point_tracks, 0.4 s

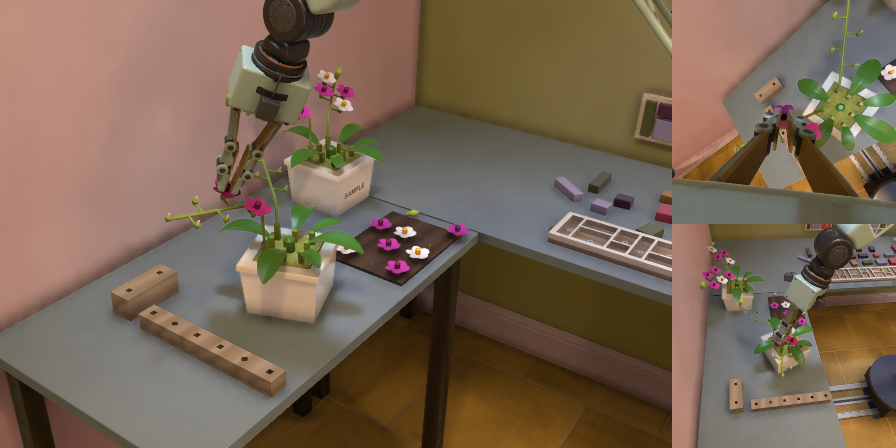R -189 -82 1430, -39 73 56, 91 23 33, 11. Camera 921, 1 -87 -49
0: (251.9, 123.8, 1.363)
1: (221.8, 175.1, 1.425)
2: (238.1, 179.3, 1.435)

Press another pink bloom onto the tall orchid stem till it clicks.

0: (241.8, 136.1, 1.367)
1: (219.1, 188.2, 1.434)
2: (230.0, 190.3, 1.441)
